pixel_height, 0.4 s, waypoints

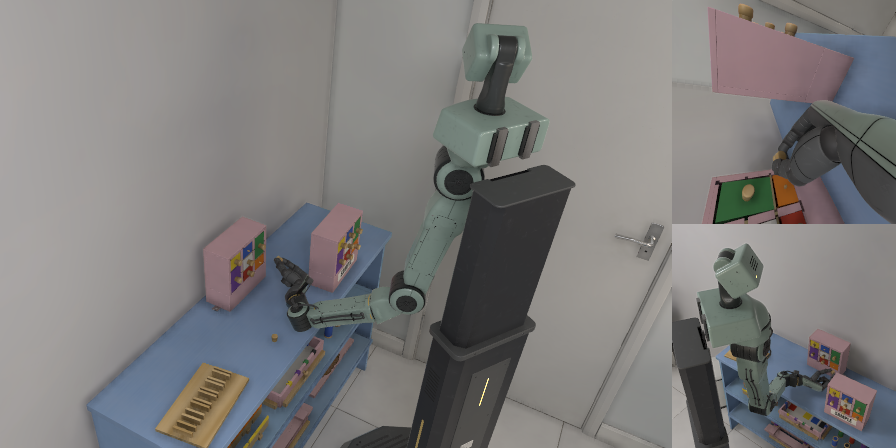R -84 1268 1581, -67 -23 71, 53 51 67, 4, tips 20 40 148, 21 72 150, 8 54 75, -14 52 68. Base. Camera 1375, 4 57 82, 100 -8 0

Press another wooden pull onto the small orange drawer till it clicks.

R278262100516485473496t502513496i502487496m500499501r500500500
